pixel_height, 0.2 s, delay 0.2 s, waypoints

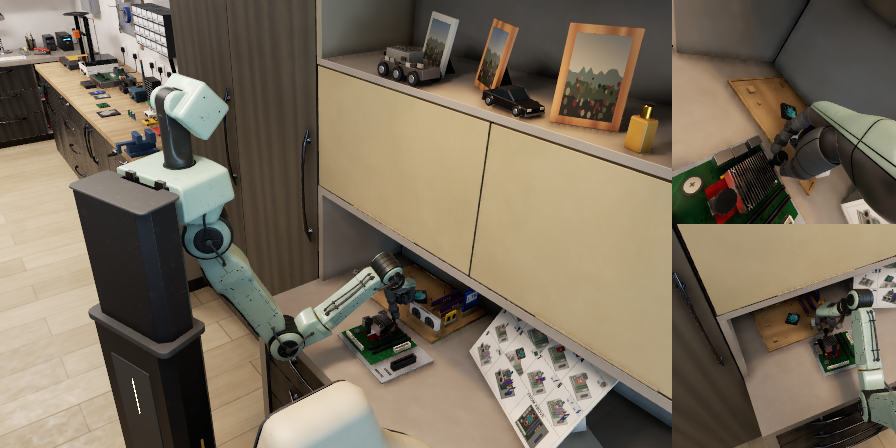R 189 1060 1409, 0 100 0, 50 0 86, 0, tips 6 44 149, 35 65 150, 8 54 85, -14 50 75. Base. Camera 1148, 0 47 88, 100 -1 0

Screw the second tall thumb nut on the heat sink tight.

R393308090500500499500t514509499i494491497m500500500r500500500 B500500500
